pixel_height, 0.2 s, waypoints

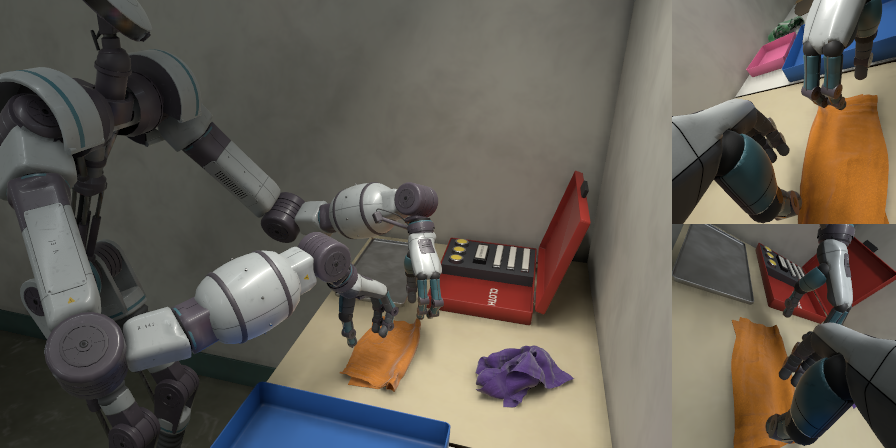R 63 705 1086, 5 100 -5, 79 -1 61, 54, tips 22 21 154, 30 95 155, 6 95 155. L 195 704 1207, -4 100 -1, -26 0 97, 54, tips 21 -21 153, 30 -95 155, 5 -95 154. Base. Camera 802, 0 38 92, 100 0 0

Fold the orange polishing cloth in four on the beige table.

R364328092498482499501t500500500i500500500m500500500 L416310092499518501500t500500500i500500500m500500500 B500500500
